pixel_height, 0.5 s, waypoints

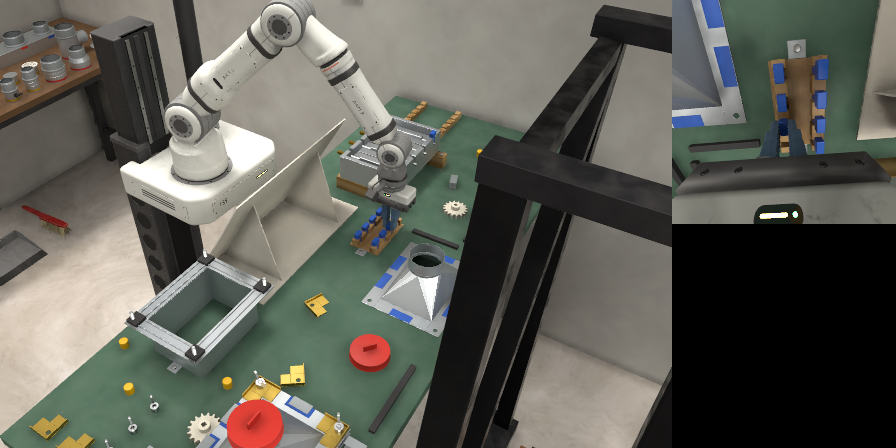R 127 1014 1214, 0 100 0, -84 0 54, 11. Base. Camera 1051, -1 64 77, 100 1 0

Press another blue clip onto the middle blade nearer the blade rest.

R391208076500500500489 B500500500
